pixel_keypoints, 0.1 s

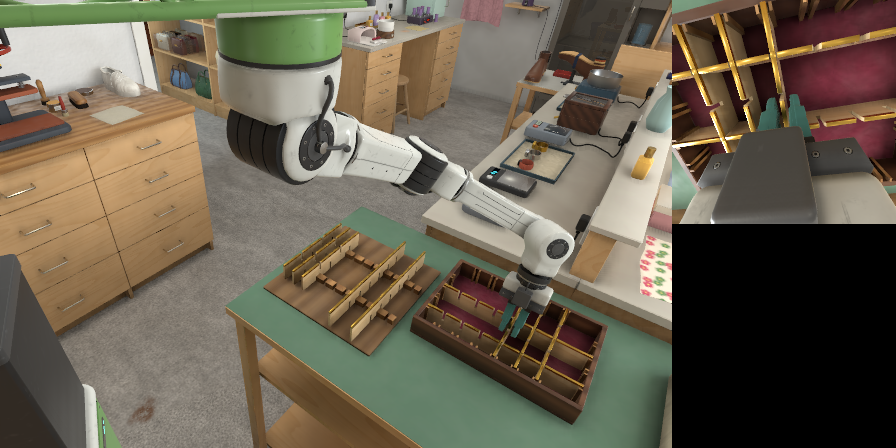R 401 239 972, -22 90 38, -79 -39 47, 18. Base. Camera 1616, 4 -81 -59

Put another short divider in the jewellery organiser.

R696573482683646483666633484 B500500500
